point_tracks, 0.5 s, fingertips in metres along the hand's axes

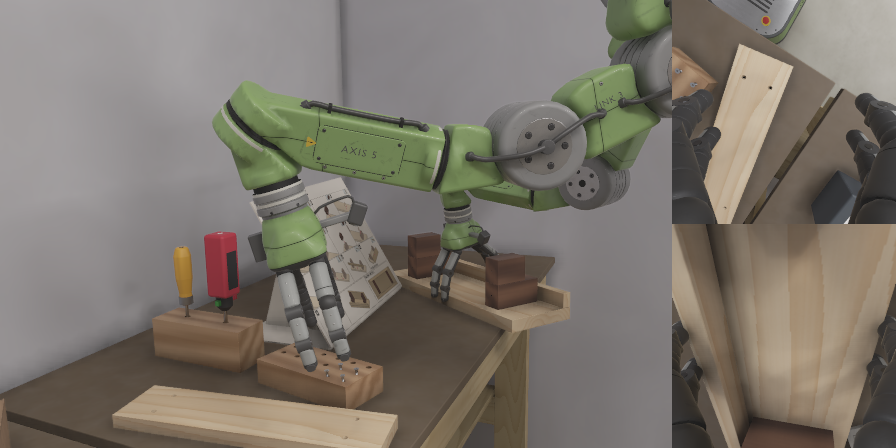R 297 132 1406, 20 94 26, -87 30 -40, 126, tips 18 -81 141, 18 82 142, -18 81 142, -18 -81 141. L -14 126 740, 30 94 17, 3 17 -98, 120, tips 19 68 147, 18 -68 147, -18 -68 147, -18 68 147. Base. Camera 420, -4 -98 -17
0: (460.1, 231.5, 1.375)
1: (493.3, 271.5, 1.435)
2: (442.1, 293.4, 1.376)
3 thumb: (0.018, -0.081, 0.141)
4 index: (0.018, 0.082, 0.142)
5 middle: (-0.018, 0.081, 0.142)
6 ring: (-0.018, -0.081, 0.141)
10: (291.7, 234.3, 0.719)
11: (324.1, 352.6, 0.671)
12: (322.4, 311.7, 0.809)
13 thumb: (0.019, 0.068, 0.147)
14 index: (0.018, -0.068, 0.147)
15 middle: (-0.018, -0.068, 0.147)
16 ring: (-0.018, 0.068, 0.147)
base: (0.000, 0.000, 0.000)

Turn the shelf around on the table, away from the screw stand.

0: (466.9, 226.7, 1.438)
1: (489.7, 263.2, 1.520)
2: (454.3, 287.2, 1.428)
3 thumb: (0.018, -0.016, 0.144)
4 index: (0.018, -0.023, 0.122)
5 middle: (-0.018, -0.023, 0.122)
6 ring: (-0.018, 0.017, 0.127)
10: (291.8, 234.0, 0.720)
11: (324.2, 352.1, 0.671)
12: (322.5, 311.5, 0.809)
